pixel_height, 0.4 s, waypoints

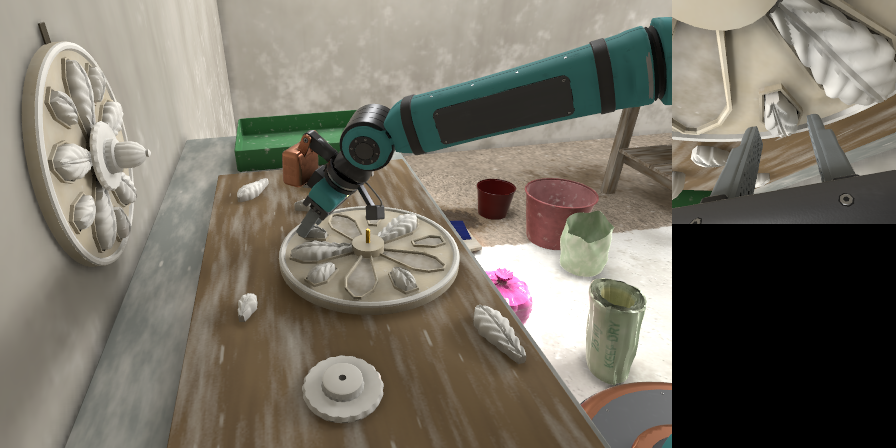R -63 437 756, -49 83 26, -47 0 -88, 42. Camera 488, -2 50 86, 100 4 0

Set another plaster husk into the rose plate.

R308197084500480500504
